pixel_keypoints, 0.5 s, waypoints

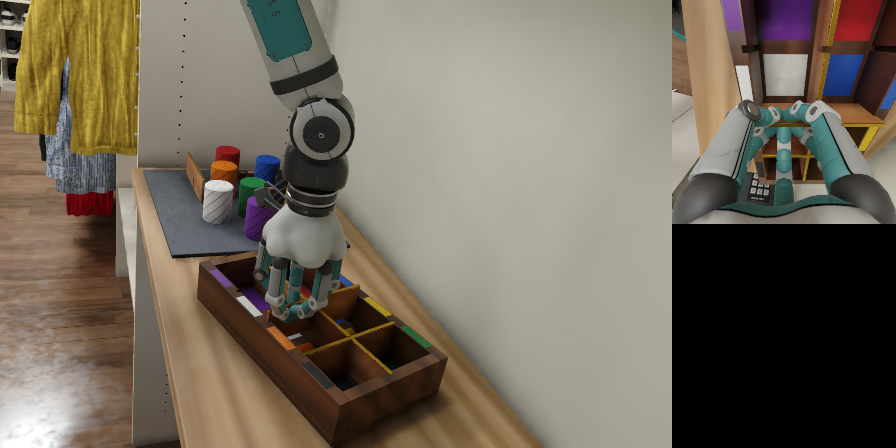R -56 111 766, -17 89 43, 95 26 -17, 5, tips 0 -13 145, 12 -4 144, 7 11 144, -3 4 141, -12 -3 145. Base. Camera 503, 16 -89 -42

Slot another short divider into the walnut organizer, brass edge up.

R469518507448634507462640508t498514491i488514490m499484491r505492493l517491491 B500500500
